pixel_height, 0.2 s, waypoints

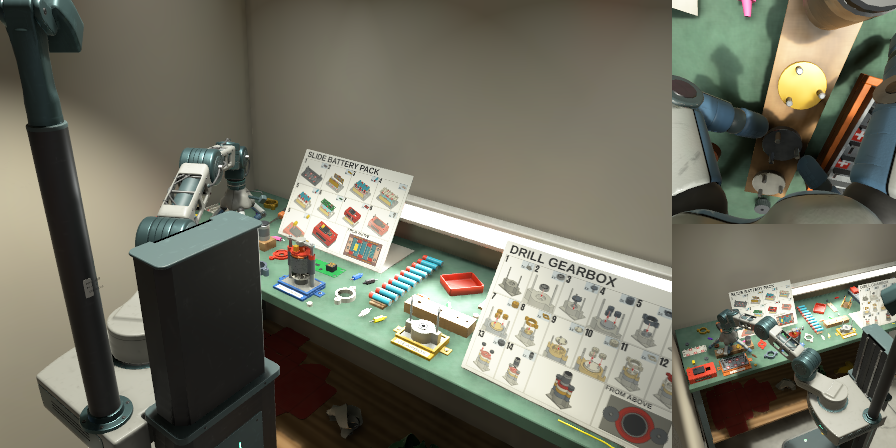R -310 775 1637, 0 100 0, -93 0 -36, 46, tips 0 -32 128, 124 0 138, 0 32 127, -124 0 138. Base. Camera 791, 1 41 91, 100 -1 0

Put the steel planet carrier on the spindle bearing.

R238231017499501500490t500505499i501500499m500495500r500500500 B500500500
